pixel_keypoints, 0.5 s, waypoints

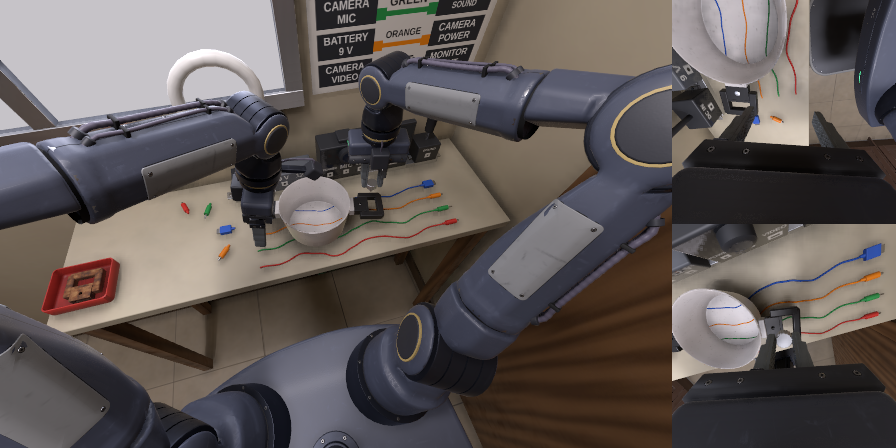R 79 -95 619, 0 56 83, 100 -3 2, 23. L -144 -6 556, -17 55 81, 5 83 -55, 84. Camera 1410, 0 -56 -83

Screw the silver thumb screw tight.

R530372491520438493530437493 L407437481409534484416467485
